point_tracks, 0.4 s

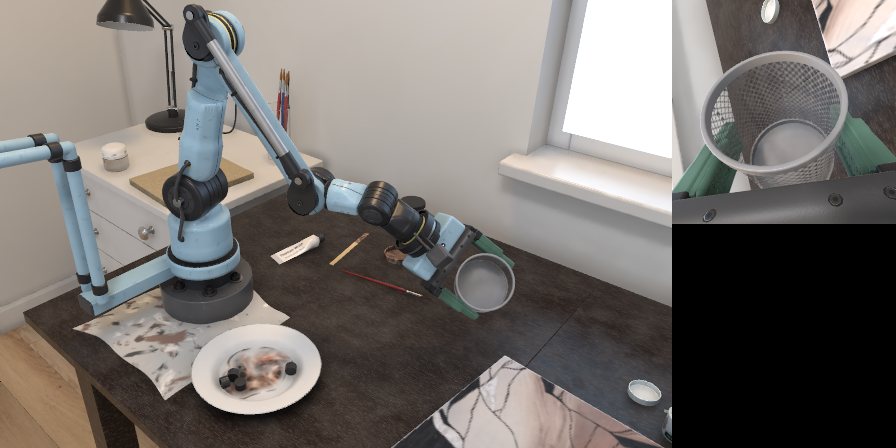R 224 93 912, 77 57 29, -58 81 -4, 82. Camera 641, 0 -87 -49
0: (426.0, 240.1, 0.878)
1: (503.9, 257.3, 0.914)
2: (464.9, 312.7, 0.910)

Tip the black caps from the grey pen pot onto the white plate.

0: (470.7, 237.0, 0.918)
1: (539.8, 258.6, 0.957)
2: (523.2, 305.8, 0.911)
